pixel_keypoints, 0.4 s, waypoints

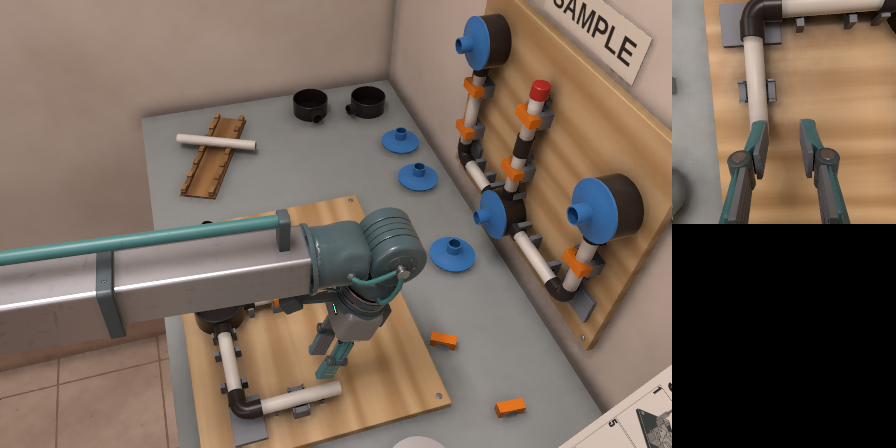R -18 190 838, -36 72 60, -26 -69 67, 28. Base. Camera 1662, 1 -69 -72

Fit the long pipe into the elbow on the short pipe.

R473491620449586616445551613 B500500500
